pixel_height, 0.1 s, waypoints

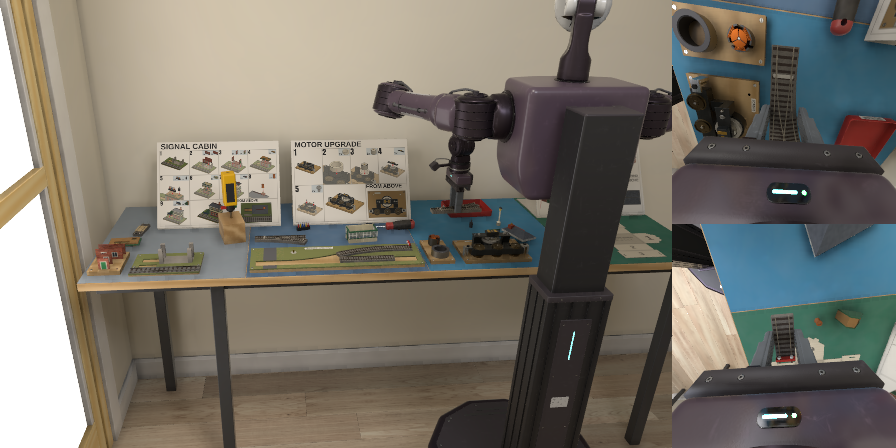R 786 680 1659, 0 100 0, -8 0 100, 29. L 405 681 1736, 0 100 0, -13 1 99, 40. Base. Camera 792, 1 40 92, 100 -1 0

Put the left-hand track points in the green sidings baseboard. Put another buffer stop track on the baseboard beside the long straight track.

R579214116500500500471 L455204116499501500490 B500500500
